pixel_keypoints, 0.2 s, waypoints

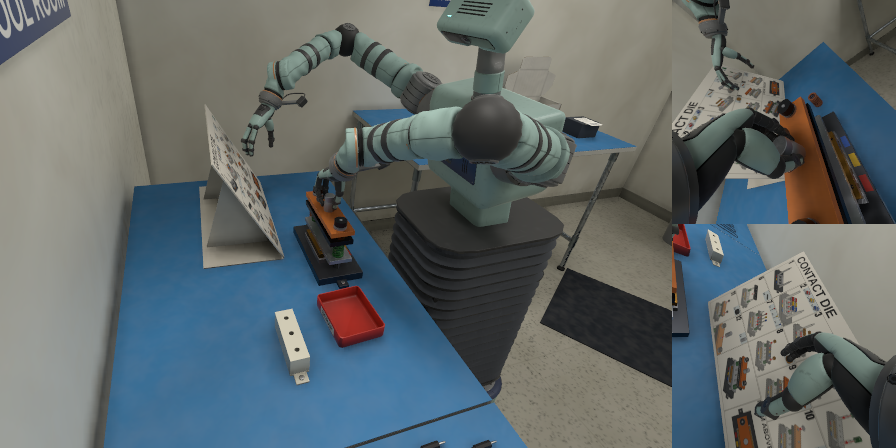R -208 -210 1110, -8 84 53, -58 40 -71, 70, tips 12 -2 104, 20 80 105, 6 81 105. L -17 -49 956, -7 84 53, 64 45 -62, 16, tips 18 -25 104, 20 -54 105, 5 -52 104. Base. Camera 619, 7 -84 -53

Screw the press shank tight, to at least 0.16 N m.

R423320501t500500500i500500500m500500500 L495397501496470506489464497t499499500i500500500m500500500 B500500500
